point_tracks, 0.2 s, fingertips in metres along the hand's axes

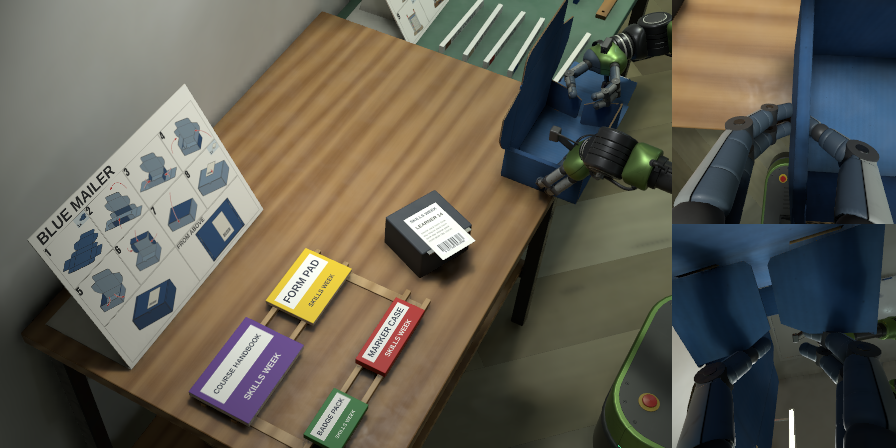R 512 -264 2006, -50 73 -47, 85 30 -44, 33, tips 0 -23 145, 12 29 147, -12 24 146. L 412 -78 1911, -46 40 80, 51 -61 60, 3, tips 0 24 142, 12 3 145, -12 4 144. Base. Camera 1444, 0 -65 -76
0: (605.5, 56.9, 2.062)
1: (571.6, 91.5, 2.017)
2: (596.1, 97.7, 1.994)
3 thumb: (0.000, -0.023, 0.145)
4 index: (0.012, 0.029, 0.147)
5 middle: (-0.012, 0.024, 0.146)
10: (585.4, 155.8, 1.815)
11: (547.2, 179.9, 1.918)
12: (542.6, 186.9, 1.904)
13 thumb: (0.000, 0.024, 0.142)
14 index: (0.012, 0.003, 0.145)
15 middle: (-0.012, 0.004, 0.144)
base: (0.000, 0.000, 0.000)

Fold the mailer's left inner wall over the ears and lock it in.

0: (605.5, 61.1, 2.068)
1: (571.6, 95.6, 2.023)
2: (596.6, 101.9, 1.999)
3 thumb: (0.000, -0.025, 0.145)
4 index: (0.012, 0.026, 0.146)
10: (586.5, 155.0, 1.831)
11: (545.8, 184.2, 1.925)
12: (542.2, 189.1, 1.911)
13 thumb: (0.000, 0.009, 0.137)
14 index: (0.012, 0.019, 0.135)
15 middle: (-0.012, 0.018, 0.135)
